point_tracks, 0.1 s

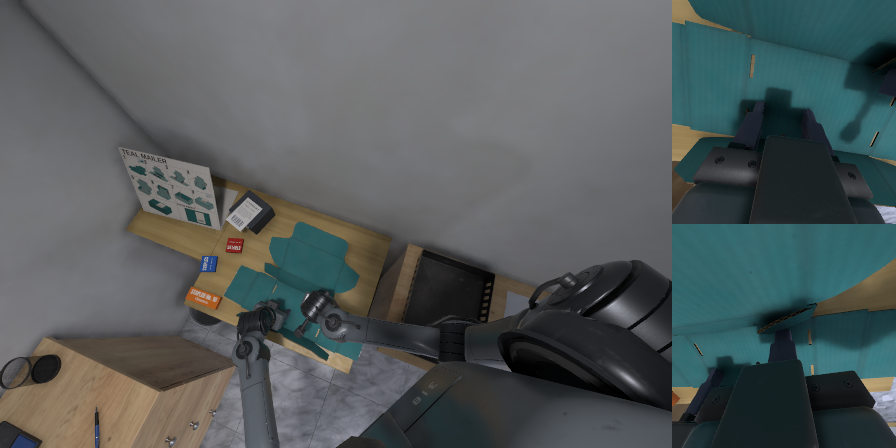R -60 273 918, -5 26 97, 91 41 -6, 0. L -196 294 927, 10 13 99, 92 37 -14, 55. Base. Head -37 69. Camera 988, 0 -36 -93
0: (316.5, 304.6, 0.802)
1: (314.5, 302.1, 0.919)
2: (319.9, 304.6, 0.918)
10: (265.4, 316.0, 0.809)
11: (287.6, 313.2, 0.922)
12: (268.2, 304.2, 0.932)
base: (0.000, 0.000, 0.000)
head: (-0.651, 1.200)

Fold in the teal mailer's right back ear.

0: (326.9, 308.0, 0.760)
1: (321.7, 302.6, 0.877)
2: (327.3, 305.1, 0.877)
10: (266.7, 316.7, 0.814)
11: (288.7, 313.7, 0.927)
12: (269.4, 304.8, 0.937)
